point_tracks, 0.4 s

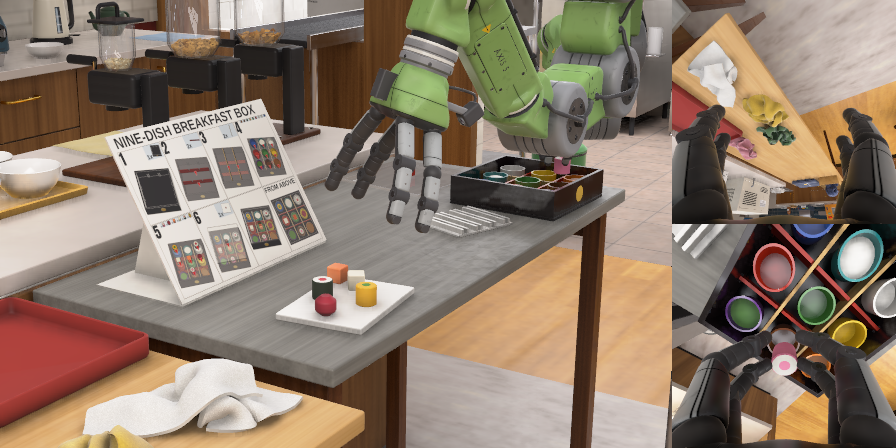R 462 -143 2375, 0 96 28, -7 -27 96, 25, tips 18 -20 147, 18 21 147, -18 22 147, -18 -22 147. L 44 -27 1222, -34 94 11, 43 26 -87, 126, tips 18 74 147, 18 -74 147, -18 -74 147, -18 74 147. Base. Camera 642, 0 -96 -28
0: (556.1, 99.6, 2.342)
1: (555.8, 158.0, 2.353)
2: (550.4, 153.4, 2.397)
3: (0.018, -0.020, 0.147)
4: (0.018, 0.021, 0.147)
5: (-0.018, 0.022, 0.147)
6: (-0.018, -0.022, 0.147)
10: (413.6, 94.0, 1.209)
11: (408.5, 214.9, 1.159)
12: (346.3, 183.2, 1.285)
13: (0.018, 0.074, 0.147)
14: (0.018, -0.074, 0.147)
15: (-0.018, -0.074, 0.147)
16: (-0.018, 0.074, 0.147)
base: (0.000, 0.000, 0.000)

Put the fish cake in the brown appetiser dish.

0: (555.9, 101.1, 2.342)
1: (555.6, 159.5, 2.354)
2: (550.1, 154.6, 2.397)
3: (0.018, -0.021, 0.147)
5: (-0.018, 0.005, 0.142)
6: (-0.018, -0.005, 0.142)
10: (412.8, 94.2, 1.209)
11: (407.7, 215.2, 1.159)
12: (345.6, 183.5, 1.285)
